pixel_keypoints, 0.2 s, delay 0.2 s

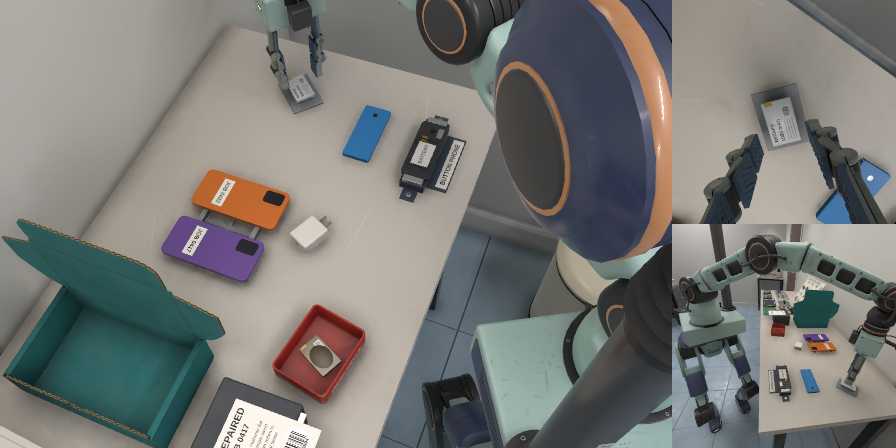R -61 -258 1157, 5 53 85, 91 -38 18, 48. Base. Camera 917, -5 -52 -85

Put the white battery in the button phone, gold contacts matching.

R455191507444284507481263507
